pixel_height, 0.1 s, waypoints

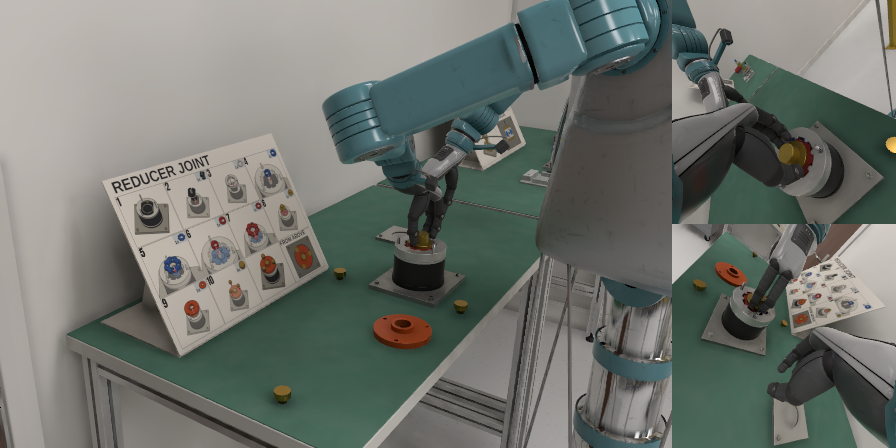R 227 485 1375, 0 100 0, -88 0 -47, 10, tips 16 29 124, 15 65 126, 7 43 74. L 179 482 1218, -2 100 0, -62 -1 -79, 38, tips 15 -20 124, 24 -75 125, 6 -70 125. Base. Camera 589, 1 36 93, 100 -3 0

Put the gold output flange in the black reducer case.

R435208104500501500501t500499500i500501499m500500500 L422230115500500500504t500500500i500500500m500494501 B500500500
